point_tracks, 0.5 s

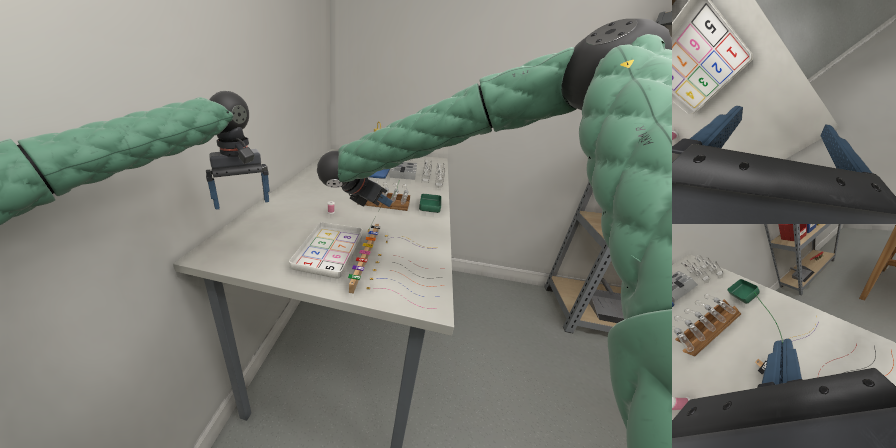R 145 -64 849, 71 32 63, 50 41 -77, 1. L -237 -60 748, 0 88 47, -93 17 -33, 110. Camera 490, 0 -88 -47
0: (357.9, 183.4, 0.773)
1: (383.2, 199.2, 0.857)
2: (387.8, 201.8, 0.841)
10: (233.7, 151.8, 0.692)
11: (213.7, 203.0, 0.726)
12: (267.0, 195.7, 0.769)

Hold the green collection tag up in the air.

0: (367.5, 189.8, 0.787)
1: (390.9, 210.6, 0.865)
2: (395.5, 214.1, 0.844)
10: (233.8, 151.9, 0.692)
11: (213.8, 203.1, 0.727)
12: (267.1, 195.8, 0.769)
